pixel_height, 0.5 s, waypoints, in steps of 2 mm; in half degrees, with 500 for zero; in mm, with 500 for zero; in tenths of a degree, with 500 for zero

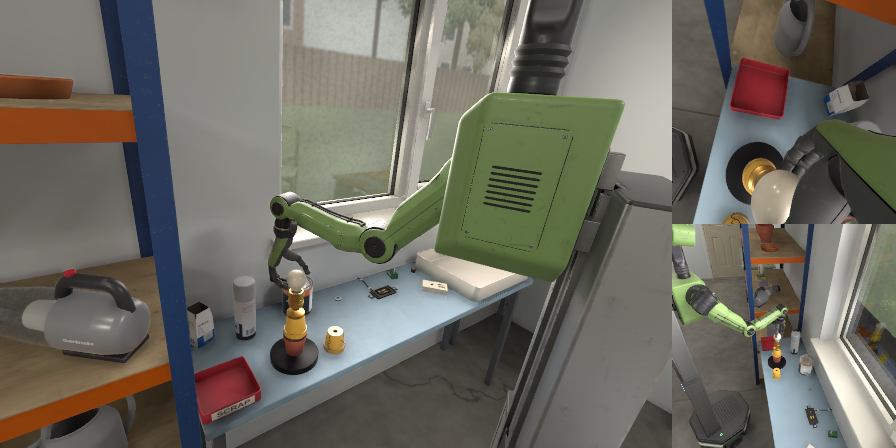R -85 516 860, 58 81 8, -80 59 -13, 62, tips 15 8 125, 21 85 125, 4 85 125, -13 85 122. Base. Camera 812, 3 36 93, 100 -7 0

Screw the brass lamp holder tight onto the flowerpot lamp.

R296277148498373506501t500500500i500500500m500500500r500500500 B500500500
